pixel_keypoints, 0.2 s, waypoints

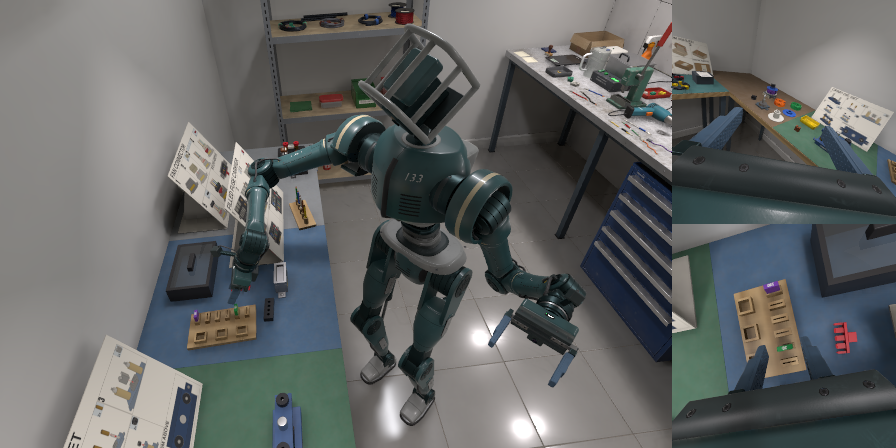R -307 205 1194, -41 75 53, -15 -62 77, 46. L 361 262 778, -67 55 -49, -74 -46 50, 110. Base. Camera 1029, -4 -76 -65

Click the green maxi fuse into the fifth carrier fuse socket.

R408570509396623508397598507 L710638500 B500500500
